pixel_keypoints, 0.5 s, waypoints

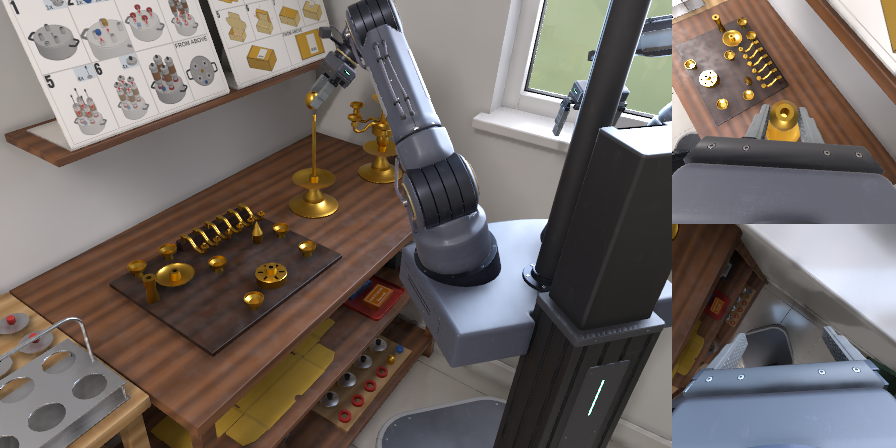R 579 -222 1285, -5 67 74, 100 -2 8, 110. L -57 -311 1370, -63 74 25, -29 -52 80, 40. Base. Camera 799, 3 -84 -54

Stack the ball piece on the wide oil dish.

R763293499 L506340564474385558480397566 B500500500
